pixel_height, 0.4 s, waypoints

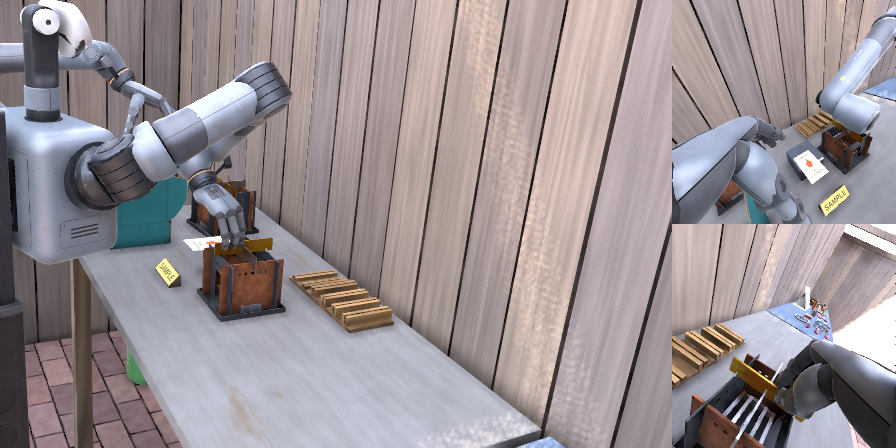R -170 595 1524, 26 97 0, 57 -15 -81, 0, tips 17 41 123, 24 55 125, 6 53 124, -13 50 121. L -414 420 1757, 18 89 -43, -95 4 -31, 96, tips 17 13 122, 29 -106 123, 6 -107 125, -18 -107 121. Camera 751, 3 33 94, 100 -10 0

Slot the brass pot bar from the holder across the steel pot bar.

R234242153499498500500t506535481i498475487m500494497r501494497 L152131331500500500500
